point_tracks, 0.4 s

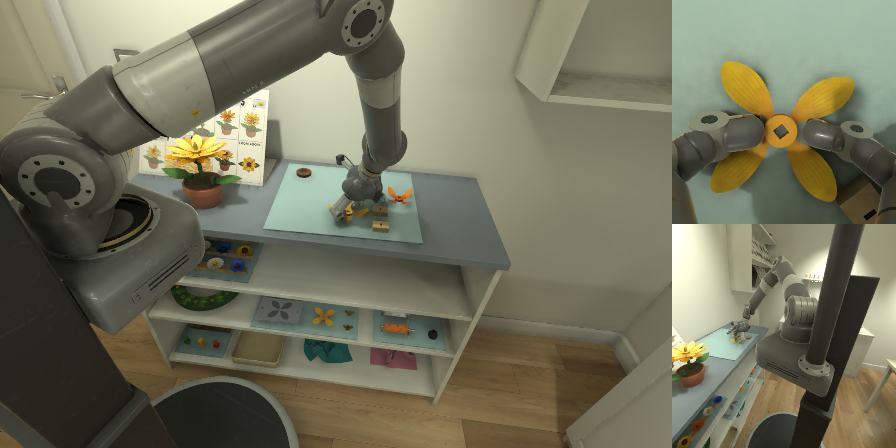R 35 -40 1016, -28 52 80, 71 -45 54, 27, tips 0 -27 158, 30 125 157, 0 24 160, -30 125 157. Base. Camera 608, 5 -79 -62
0: (360.4, 184.8, 0.920)
1: (341.2, 213.0, 1.004)
2: (352.2, 206.2, 1.029)
3: (0.000, -0.027, 0.158)
4: (0.030, 0.125, 0.157)
5: (0.000, 0.024, 0.160)
6: (-0.030, 0.125, 0.157)
base: (0.000, 0.000, 0.000)

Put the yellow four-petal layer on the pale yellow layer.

0: (360.4, 184.8, 0.920)
1: (342.6, 212.1, 1.007)
2: (350.7, 207.1, 1.026)
3: (0.000, -0.020, 0.158)
5: (0.000, 0.016, 0.160)
6: (-0.030, 0.124, 0.157)
